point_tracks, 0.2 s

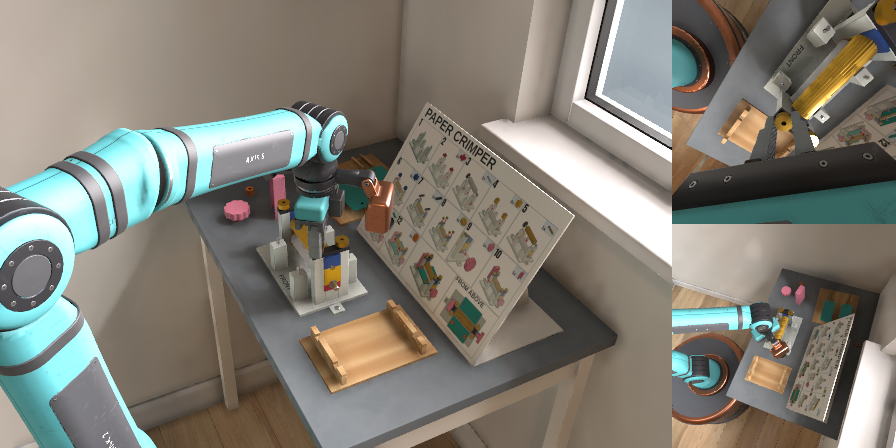R -32 38 1231, 0 80 60, 19 -59 78, 21. Camera 903, 0 -80 -60
0: (314.9, 187.2, 1.159)
1: (313.8, 252.4, 1.215)
2: (318.9, 237.7, 1.247)

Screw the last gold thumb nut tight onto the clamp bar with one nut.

0: (313.9, 187.3, 1.159)
1: (311.4, 247.8, 1.225)
2: (319.6, 242.6, 1.236)
